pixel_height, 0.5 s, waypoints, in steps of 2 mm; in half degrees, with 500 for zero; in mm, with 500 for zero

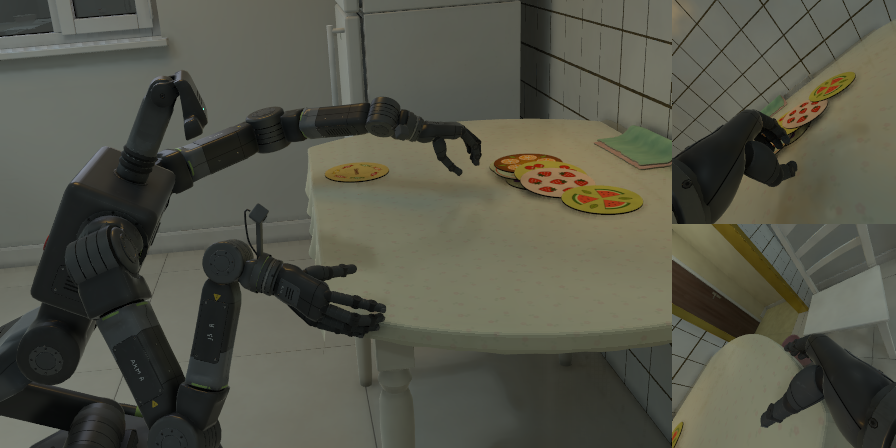R 3 533 1117, 89 24 38, 33 23 -92, 96, tips 15 -12 123, 21 106 124, 4 106 125, -13 107 122, -28 104 102. L 260 514 1697, 47 89 2, -88 47 -4, 28, tips 15 -25 124, 21 -68 125, 4 -68 125, -12 -69 122, -27 -71 109. Camera 1333, -3 35 94, 100 8 0

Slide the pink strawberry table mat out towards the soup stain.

R362288400500500499500 L482169405500500502501t500500500i500500500r500501500l500500500
